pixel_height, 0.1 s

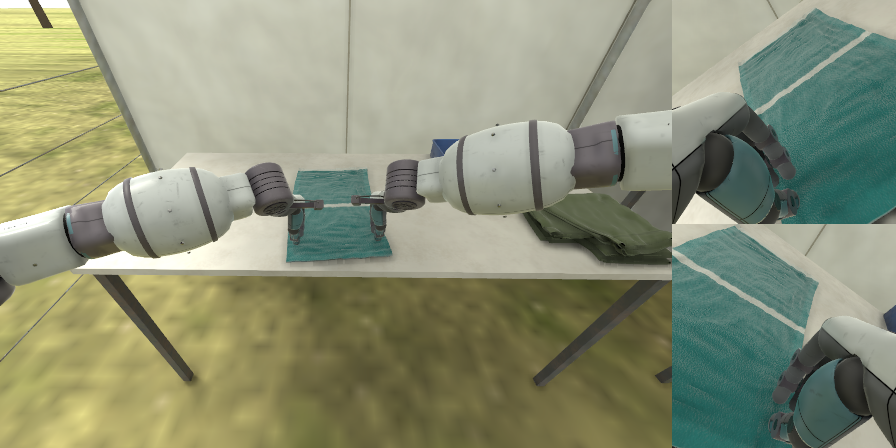R 120 507 591, 0 100 0, 1 0 100, 11, tips 22 43 153, 30 74 154, 6 76 154. L -111 508 577, 0 100 0, 0 0 -100, 12, tips 22 -43 153, 30 -74 154, 6 -76 154. Base. Head 0 39. Camera 557, 0 63 78, 100 0 0

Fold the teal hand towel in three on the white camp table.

R377233039500500500499t500500500i500500500m500498500 L297238036500500500502t500499500i500500500m500501500 B500500500
